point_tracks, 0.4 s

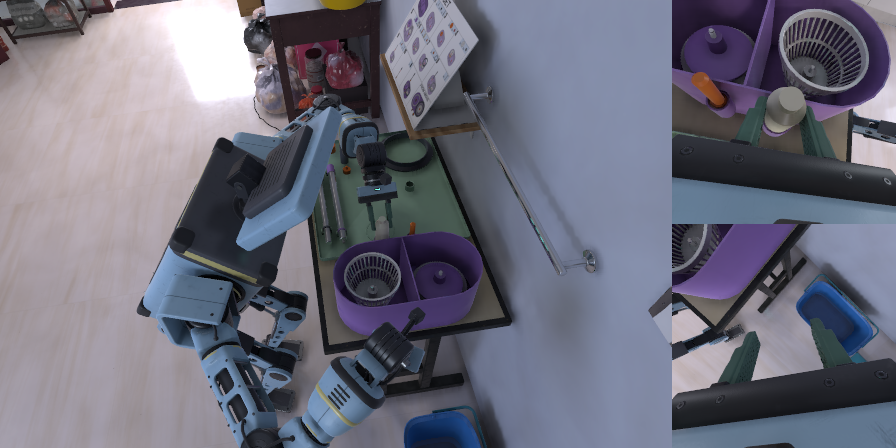R 147 295 1028, 23 32 92, 89 31 -33, 60. L 135 4 1329, 16 98 9, -99 16 -4, 38. Base. Camera 1959, -7 -63 -77
0: (393.4, 349.2, 0.918)
1: (383.2, 345.4, 1.042)
2: (416.1, 359.8, 1.015)
10: (374.7, 183.8, 1.318)
11: (371.0, 225.8, 1.328)
12: (390.5, 222.6, 1.330)
base: (0.000, 0.000, 0.000)

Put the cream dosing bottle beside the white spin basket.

0: (393.3, 348.9, 0.918)
1: (383.1, 345.2, 1.042)
2: (416.0, 359.6, 1.015)
10: (374.5, 191.3, 1.343)
11: (372.4, 232.2, 1.353)
12: (388.4, 229.6, 1.356)
